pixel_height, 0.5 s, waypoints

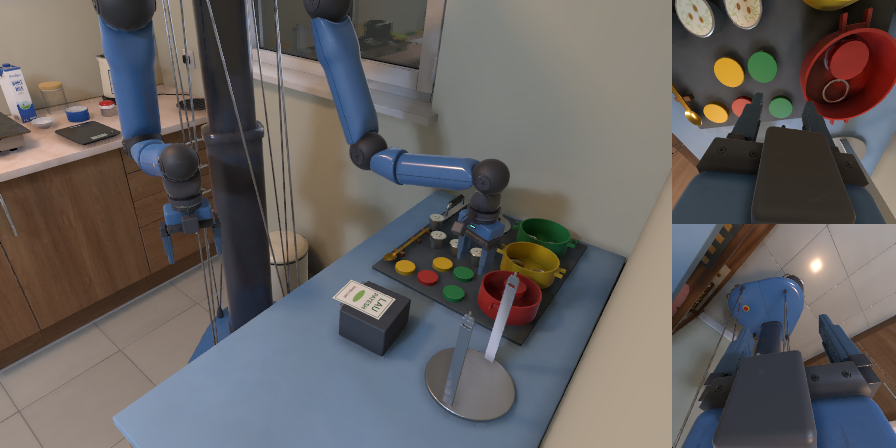R -305 597 815, 0 100 0, -93 0 -37, 94. L 341 619 833, 4 100 3, 50 0 -86, 57. Base. Camera 716, 1 53 85, 100 -3 0

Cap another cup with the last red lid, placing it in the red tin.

R194251119 L428269042498541505503 B500500500
